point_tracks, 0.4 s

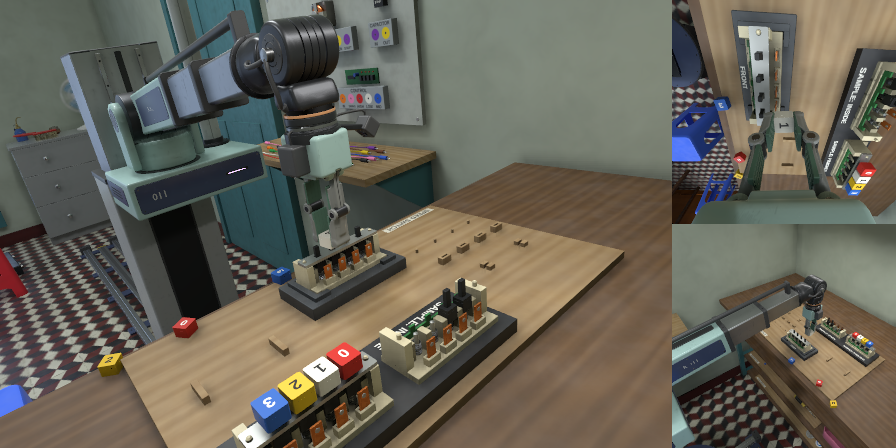R -8 10 585, 15 91 38, 68 18 -71, 23. Base. Camera 352, -15 -91 -38
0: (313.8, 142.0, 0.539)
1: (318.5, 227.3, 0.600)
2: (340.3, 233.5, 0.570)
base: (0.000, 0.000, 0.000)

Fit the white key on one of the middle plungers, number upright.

0: (328.4, 133.4, 0.591)
1: (334.3, 213.1, 0.649)
2: (348.6, 217.5, 0.624)
